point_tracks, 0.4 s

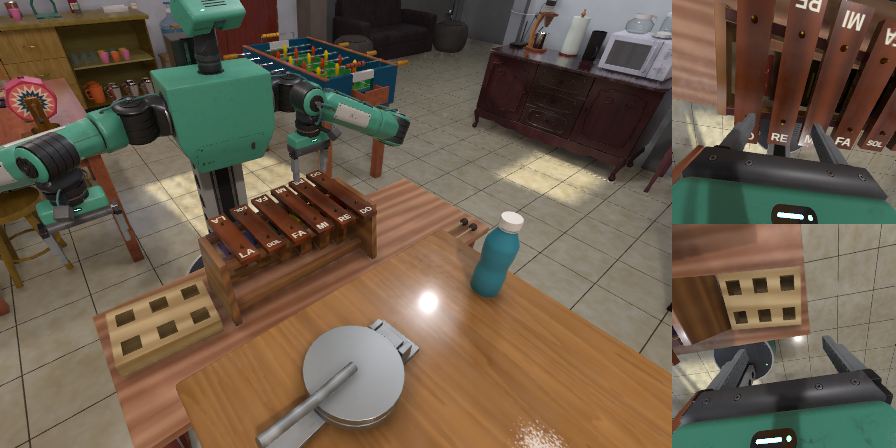R -511 46 767, -1 78 62, -78 38 -50, 110. L -74 -147 1027, -2 79 62, -78 38 -50, 82. Base. Camera 800, 2 -79 -62
0: (69.7, 197.7, 0.693)
1: (127.3, 232.5, 0.800)
2: (59.3, 257.5, 0.735)
10: (307.8, 131.3, 0.952)
11: (294.1, 176.8, 1.001)
12: (323.3, 165.8, 1.052)
base: (0.000, 0.000, 0.000)

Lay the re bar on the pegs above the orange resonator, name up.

0: (69.9, 197.7, 0.693)
1: (127.5, 232.5, 0.800)
2: (59.3, 257.5, 0.735)
10: (307.8, 130.8, 0.952)
11: (289.8, 177.9, 0.994)
12: (327.1, 163.9, 1.059)
